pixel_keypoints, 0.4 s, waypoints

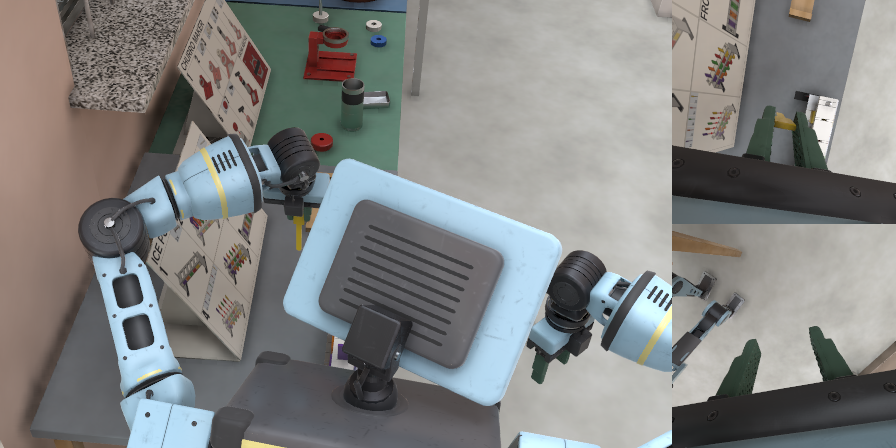R 360 237 1408, -1 73 68, 76 -43 48, 54. L -68 -20 1550, 0 43 90, 99 10 -5, 20. Base. Camera 1316, 2 -73 -68

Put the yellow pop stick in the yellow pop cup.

R726639500 L515483524523527522507525522 B500500500
